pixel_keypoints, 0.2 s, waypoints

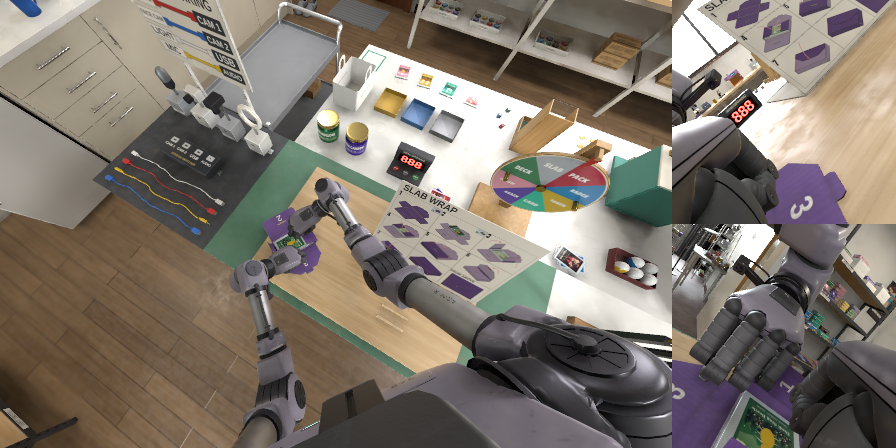R -142 49 832, -37 52 77, -76 31 -57, 10, tips 15 17 108, 22 42 64, 5 43 74, -11 40 66, -27 37 60. L -128 141 827, 25 16 95, -80 59 11, 10, tips 16 -18 108, 22 -42 63, 5 -43 74, -11 -40 66, -27 -38 60. Base. Camera 847, 0 -33 -94

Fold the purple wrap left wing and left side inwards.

R469494505463518502459521510t499500500i500500500m500500499r500500500l500500500 L450555502460560502469551500t500501501i500500501m500500501r500500501l500500500 B500500500
